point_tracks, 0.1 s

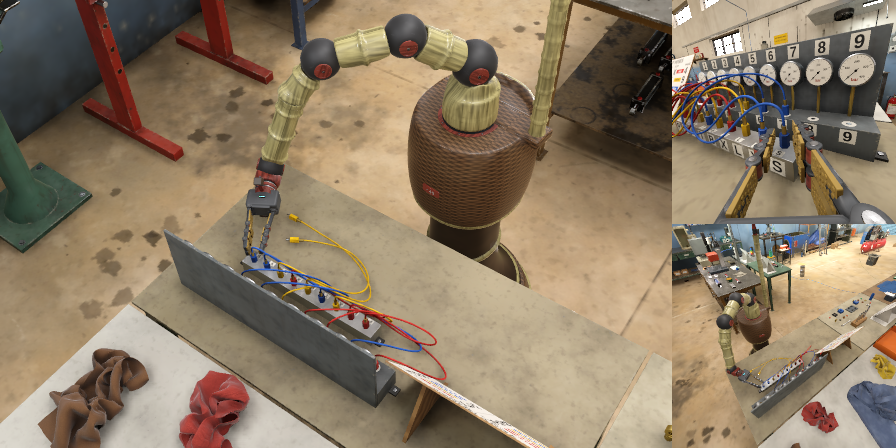R -227 61 2227, -11 83 -54, -99 -5 14, 28. Base. Camera 1792, -6 -65 -76
0: (260.8, 209.5, 2.292)
1: (262.1, 245.3, 2.224)
2: (245.4, 244.4, 2.230)
base: (0.000, 0.000, 0.000)

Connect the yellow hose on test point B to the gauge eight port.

0: (262.0, 193.8, 2.305)
1: (264.6, 229.2, 2.239)
2: (248.0, 228.8, 2.245)
